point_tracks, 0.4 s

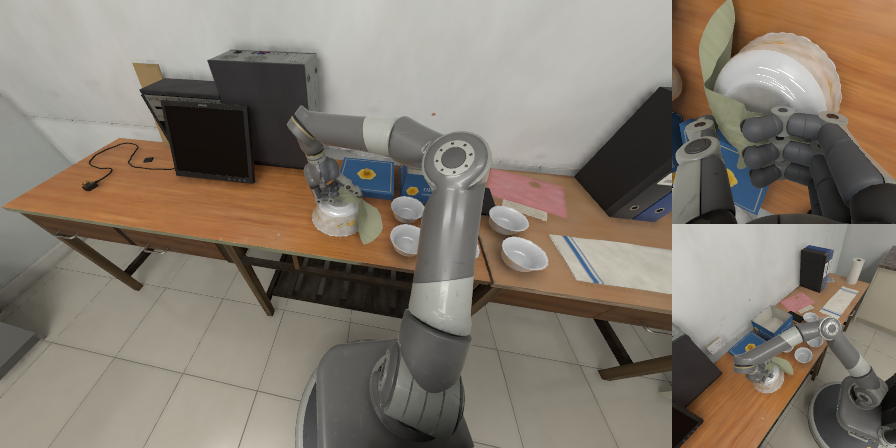R -15 -87 812, 23 64 73, -97 20 14, 51, tips 0 -101 172, 30 -24 119, 0 -26 120, -30 -23 122. Base. Head -5 48. Camera 1362, 0 -67 -74
0: (321.6, 172.3, 0.724)
1: (340.4, 196.8, 0.807)
2: (321.3, 201.0, 0.817)
3: (0.000, -0.101, 0.172)
4: (0.030, -0.024, 0.119)
5: (0.000, -0.026, 0.120)
6: (-0.030, -0.023, 0.122)
base: (0.000, 0.000, 0.000)
head: (-0.089, 0.838)

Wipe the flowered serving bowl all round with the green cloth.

0: (321.7, 181.8, 0.707)
1: (334.5, 200.1, 0.814)
2: (323.0, 209.9, 0.798)
3: (0.000, -0.092, 0.176)
4: (0.030, -0.029, 0.119)
5: (0.000, -0.024, 0.117)
6: (-0.030, -0.027, 0.116)
